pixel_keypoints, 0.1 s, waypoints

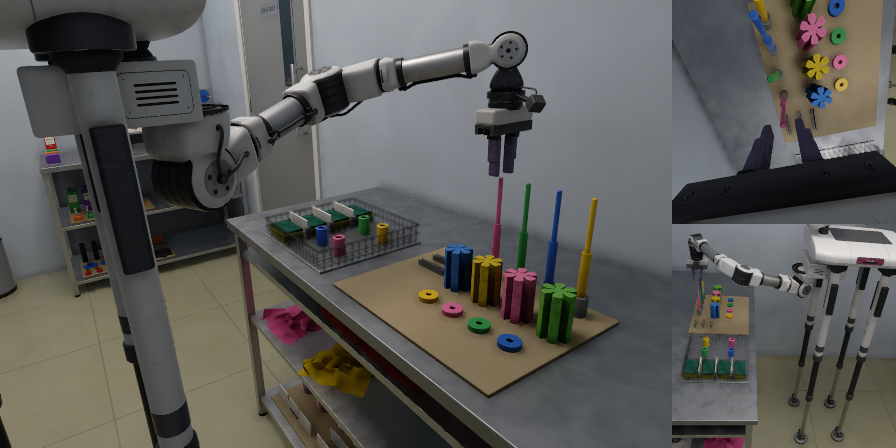R 334 -112 922, 6 94 33, -86 22 -47, 31. Base. Camera 471, -5 -94 -33

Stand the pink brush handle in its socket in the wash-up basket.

R666347512670433511653439512 B500500500
